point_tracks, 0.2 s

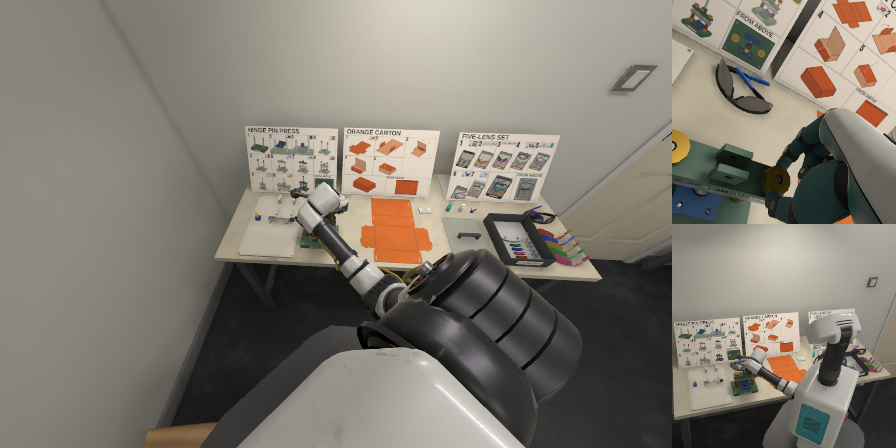R -15 -27 835, -1 64 77, 30 -73 61, 11, tips 13 28 124, 16 64 124, 7 43 71, -10 40 63, -21 39 57. Base. Head -41 51. Camera 763, 0 -63 -78
0: (330.8, 191.8, 0.742)
1: (329.7, 218.8, 0.825)
2: (332.3, 212.9, 0.844)
3: (0.013, 0.028, 0.124)
4: (0.016, 0.064, 0.124)
5: (0.007, 0.043, 0.071)
6: (-0.010, 0.040, 0.063)
7: (-0.021, 0.039, 0.057)
base: (0.000, 0.000, 0.000)
head: (-0.723, 0.888)

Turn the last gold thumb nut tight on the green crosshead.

0: (329.9, 191.8, 0.742)
1: (328.6, 217.1, 0.830)
2: (332.7, 214.4, 0.838)
3: (0.016, 0.041, 0.121)
4: (0.017, 0.054, 0.122)
5: (0.007, 0.043, 0.068)
6: (-0.010, 0.040, 0.060)
7: (-0.020, 0.039, 0.055)
